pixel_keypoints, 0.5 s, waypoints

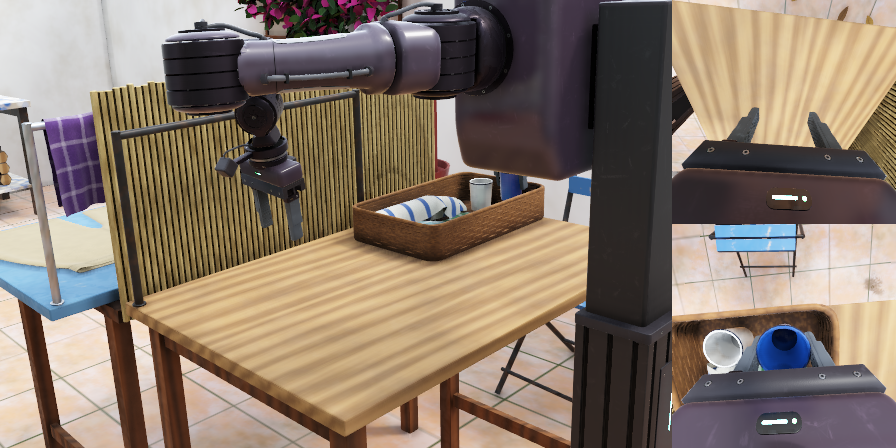R 444 -106 1933, 24 86 45, 67 19 -72, 59. L -93 3 1297, 13 88 46, -68 -26 69, 70. Camera 583, -5 -95 -29

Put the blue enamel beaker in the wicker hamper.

R667389504662449503686456506 L432405500428491500461512500
